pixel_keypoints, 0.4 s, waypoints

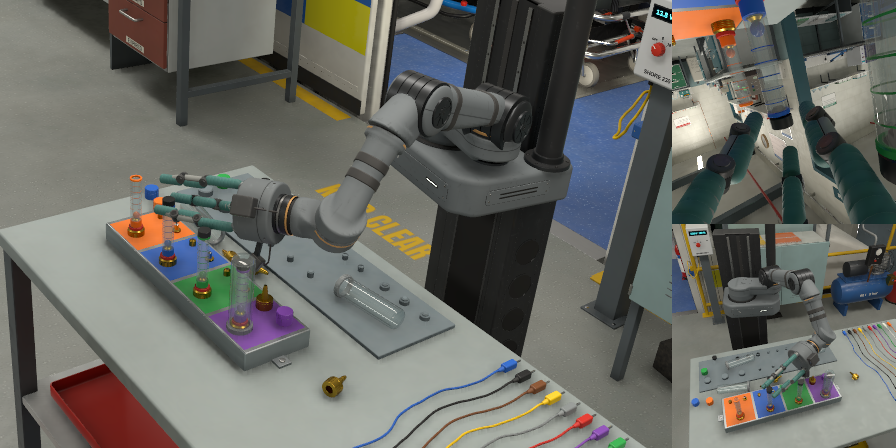R -271 -46 1694, -93 -15 34, -32 81 -50, 43. Base. Camera 990, 9 -86 -50

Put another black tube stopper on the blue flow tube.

R391433491337434502328476501 B500500500
